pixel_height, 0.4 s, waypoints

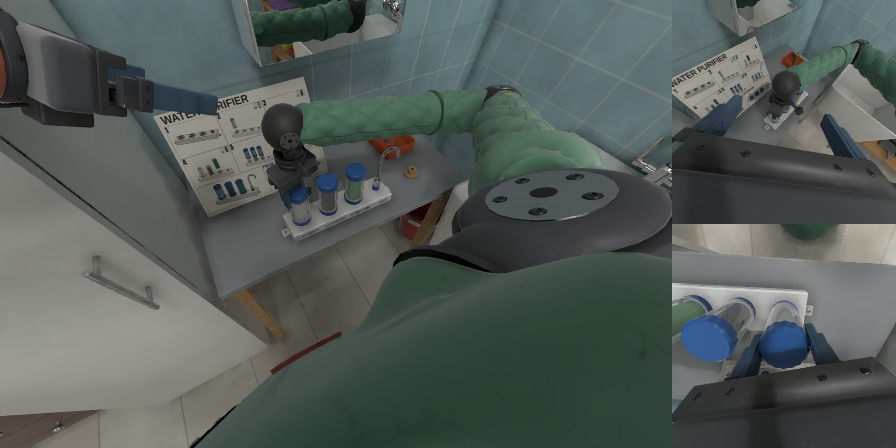R -99 525 432, 0 100 0, -72 0 -70, 57. L -193 161 291, 40 59 70, 87 0 -49, 110. Camera 665, 0 83 55, 100 0 0

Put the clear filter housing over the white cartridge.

R296195139501598500490 L166088504500500500500
